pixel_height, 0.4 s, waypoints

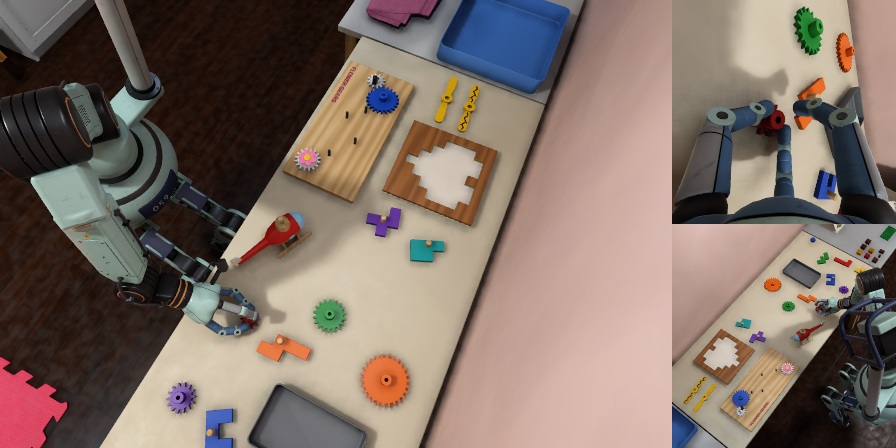R -182 946 169, 77 62 -17, 11 -39 -91, 27, tips 0 -22 146, 18 10 146, -19 11 146. Base. Camera 982, 1 92 39, 100 -2 0

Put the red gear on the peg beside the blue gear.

R248316036500500500494t500503500i496498499m504498500 B500500500
